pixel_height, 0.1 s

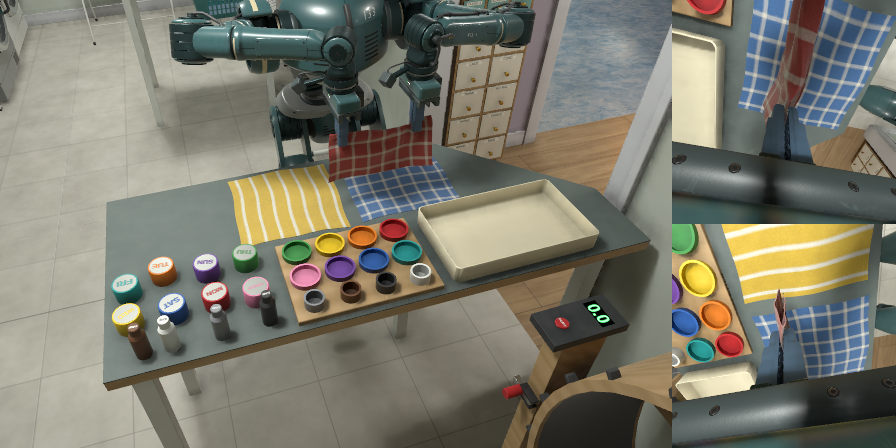R -3 642 983, 0 100 -1, -30 1 95, 2. L 163 643 1037, 0 100 0, -30 0 96, 2. Base. Camera 822, -2 67 74, 100 2 0

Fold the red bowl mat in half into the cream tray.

R341138180500500500498 L415124180500500500499 B500506499
